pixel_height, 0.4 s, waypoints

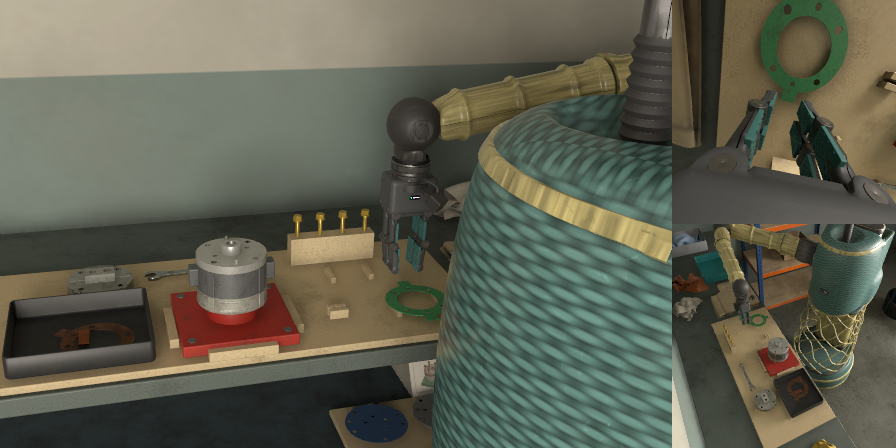R 132 577 1249, -1 100 0, -96 -1 -29, 30. Base. Camera 642, 1 38 92, 100 -3 0

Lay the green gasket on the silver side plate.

R400263049 B500500500
